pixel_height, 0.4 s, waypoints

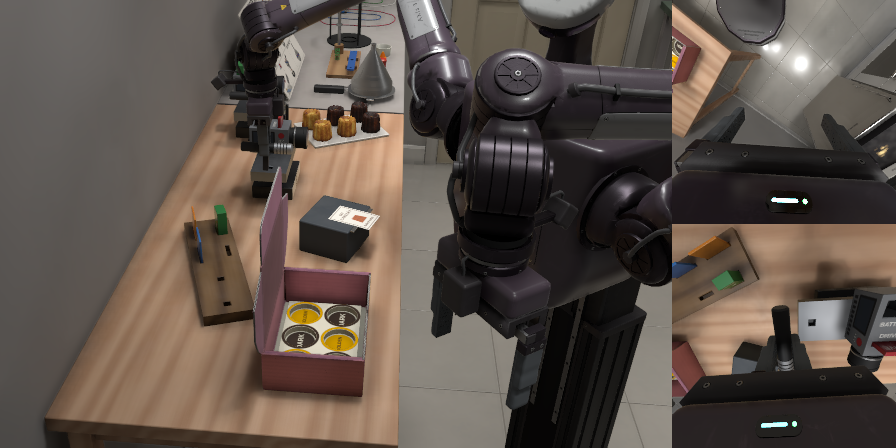R -134 719 1478, 4 100 -2, 5 2 100, 19. L 155 518 593, 0 100 0, 50 0 -87, 110. Base. Camera 886, 1 52 85, 100 -2 0

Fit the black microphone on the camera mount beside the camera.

R269140159500504500492 L476357368 B500500500
